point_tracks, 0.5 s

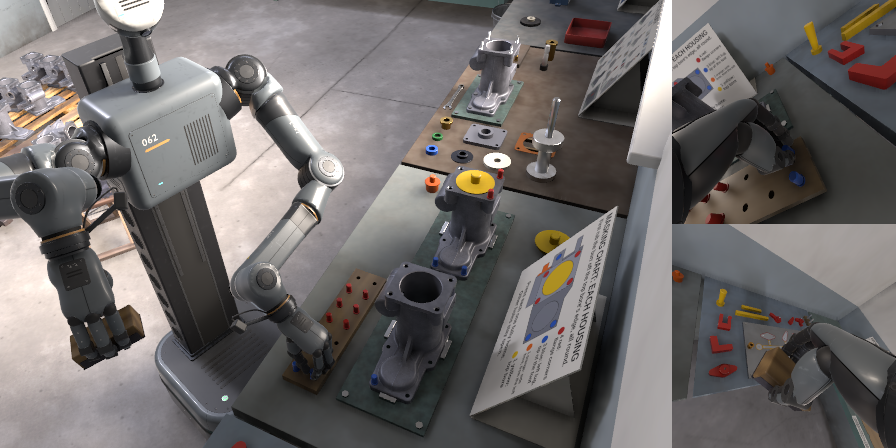R -330 160 840, 6 74 67, 41 59 -69, 42, tips 16 15 124, 26 73 124, 6 73 124, -15 73 121. L -50 302 1160, 9 82 56, -88 -20 43, 7, tips 17 -33 124, 24 -57 125, 6 -56 125, -13 -40 67. Base. Camera 1040, -7 -74 -67
0: (85.7, 275.5, 0.760)
1: (111.7, 315.3, 0.862)
2: (117.4, 345.3, 0.819)
3: (0.016, 0.015, 0.124)
4: (0.026, 0.073, 0.124)
5: (0.006, 0.073, 0.124)
6: (-0.015, 0.073, 0.121)
10: (303.6, 327.5, 1.092)
11: (305.4, 367.1, 1.166)
12: (316.5, 371.1, 1.154)
13: (0.017, -0.033, 0.124)
14: (0.024, -0.057, 0.125)
15: (0.006, -0.056, 0.125)
16: (-0.013, -0.040, 0.067)
base: (0.000, 0.000, 0.000)

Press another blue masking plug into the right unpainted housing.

0: (86.4, 275.8, 0.760)
1: (112.9, 319.0, 0.857)
2: (117.2, 341.8, 0.824)
3: (0.020, 0.050, 0.115)
4: (0.023, 0.054, 0.119)
5: (0.007, 0.063, 0.121)
6: (-0.013, 0.068, 0.120)
10: (310.1, 302.8, 1.071)
11: (312.8, 345.2, 1.143)
12: (321.4, 348.2, 1.135)
13: (0.018, -0.049, 0.119)
14: (0.024, -0.051, 0.122)
15: (0.006, -0.050, 0.122)
16: (-0.013, -0.040, 0.062)
